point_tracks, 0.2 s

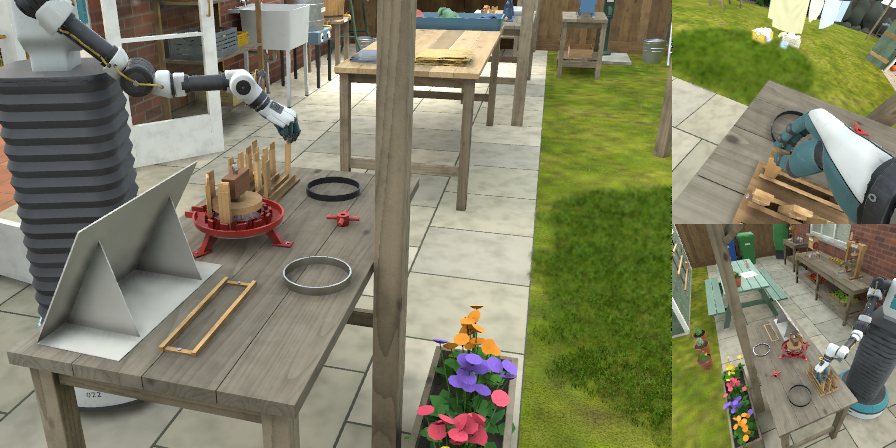R -147 -272 2113, 12 70 70, 96 10 -27, 2, tips 15 37 124, 24 54 126, 6 54 125, -10 41 59, -21 40 53. Base. Camera 1509, -1 -92 -40
0: (281.2, 104.1, 2.029)
1: (284.7, 135.6, 2.116)
2: (291.4, 136.1, 2.110)
3: (0.015, 0.037, 0.124)
4: (0.024, 0.054, 0.126)
5: (0.006, 0.054, 0.125)
6: (-0.010, 0.041, 0.059)
7: (-0.021, 0.040, 0.053)
base: (0.000, 0.000, 0.000)

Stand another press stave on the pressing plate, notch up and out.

0: (277.7, 90.4, 2.000)
1: (282.0, 122.9, 2.087)
2: (288.1, 123.4, 2.082)
3: (0.016, 0.044, 0.122)
4: (0.023, 0.050, 0.124)
5: (0.006, 0.051, 0.124)
6: (-0.010, 0.041, 0.058)
